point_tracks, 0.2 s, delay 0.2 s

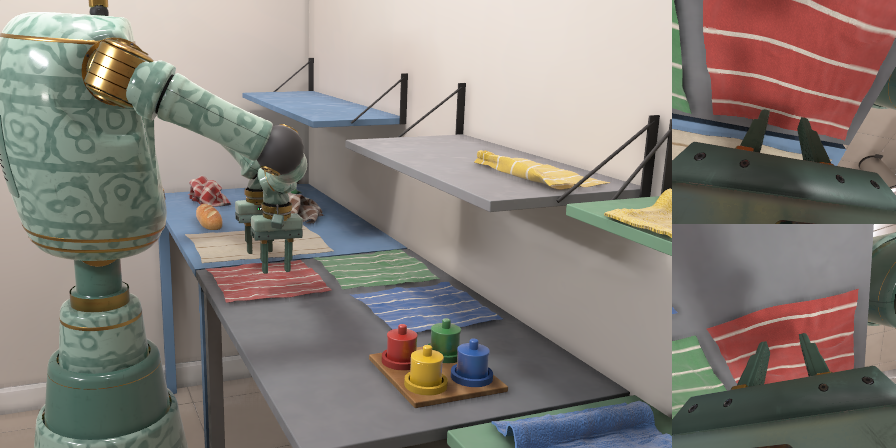R -138 99 1781, -3 96 27, -95 5 -31, 42. L -192 60 1939, -1 97 25, -94 8 -32, 41. Base. Camera 1408, 1 -97 -26
0: (275.9, 215.9, 1.749)
1: (288.3, 264.9, 1.791)
2: (262.1, 266.8, 1.771)
10: (257.9, 200.3, 1.908)
11: (247.0, 247.7, 1.929)
12: (270.5, 245.6, 1.948)
base: (0.000, 0.000, 0.000)

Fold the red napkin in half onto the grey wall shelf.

0: (275.7, 217.4, 1.750)
1: (288.2, 266.3, 1.792)
2: (262.0, 268.3, 1.773)
10: (257.6, 201.2, 1.910)
11: (246.9, 248.7, 1.930)
12: (270.4, 246.5, 1.950)
